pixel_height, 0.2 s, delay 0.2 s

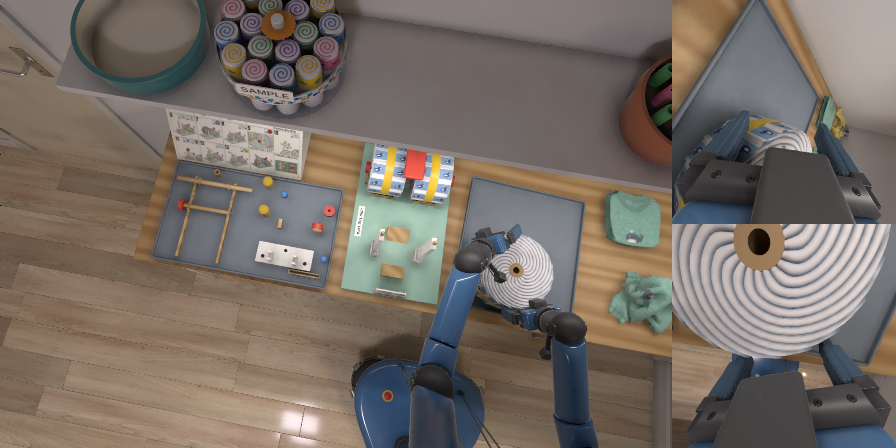R 539 1225 22, -2 98 20, 99 -1 16, 94. L 482 1196 240, 63 63 45, 67 -73 8, 94. Base. Camera 1312, 0 98 22, 100 0 0

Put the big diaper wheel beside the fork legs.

R520307107505500507499 L501237139498499505500 B500500500
